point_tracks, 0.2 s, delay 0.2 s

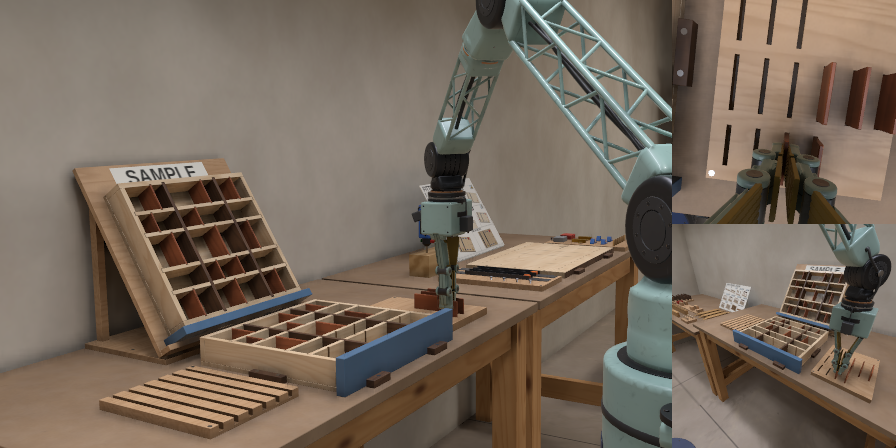R 269 182 1913, 3 99 12, 56 -11 82, 3. Camera 477, -2 -99 -12
0: (446.2, 249.4, 1.899)
1: (444.5, 299.5, 1.904)
2: (448.8, 297.7, 1.923)

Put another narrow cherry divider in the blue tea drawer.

0: (446.1, 230.1, 1.892)
1: (444.6, 280.3, 1.899)
2: (448.3, 278.9, 1.915)
